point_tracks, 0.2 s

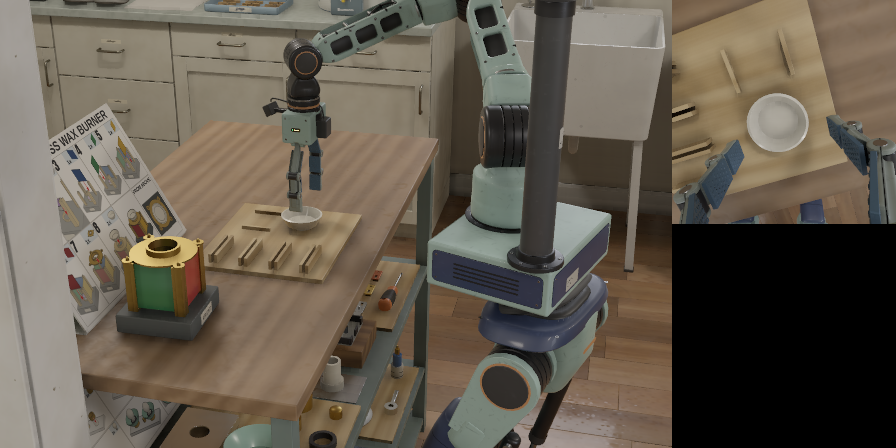R -61 -60 2046, 1 91 42, 31 -40 86, 104. Base. Camera 882, -1 -91 -42
0: (303.2, 137.0, 1.996)
1: (293.8, 205.0, 1.993)
2: (314.7, 181.9, 2.100)
base: (0.000, 0.000, 0.000)

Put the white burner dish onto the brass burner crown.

0: (298.8, 137.9, 1.995)
1: (289.3, 205.9, 1.991)
2: (310.5, 182.8, 2.098)
